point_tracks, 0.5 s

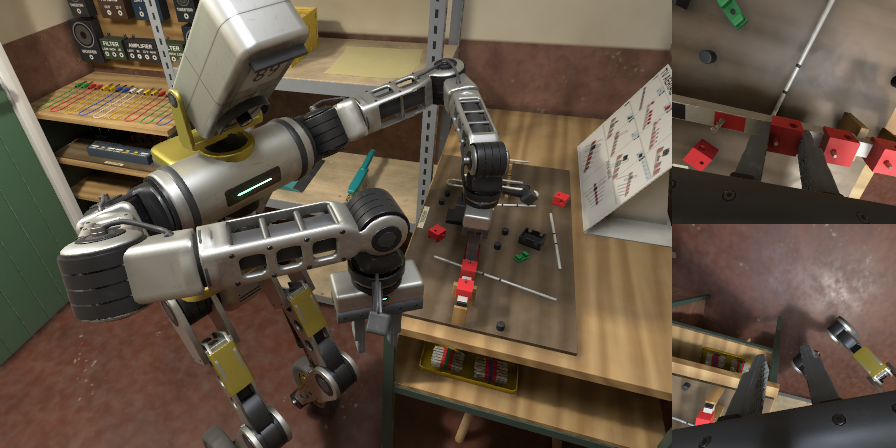R 56 162 660, 5 79 61, -98 15 -11, 35. L 279 50 962, 5 79 61, -33 59 -73, 29. Base. Camera 1547, -5 -79 -61
0: (375.3, 276.8, 0.587)
1: (394.1, 334.7, 0.664)
2: (356.3, 341.8, 0.657)
10: (479.8, 199.4, 0.889)
11: (470.3, 255.1, 0.944)
12: (473.2, 240.0, 0.980)
base: (0.000, 0.000, 0.000)

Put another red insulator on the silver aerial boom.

10: (479.8, 199.3, 0.888)
11: (469.9, 257.5, 0.939)
12: (473.7, 237.8, 0.985)
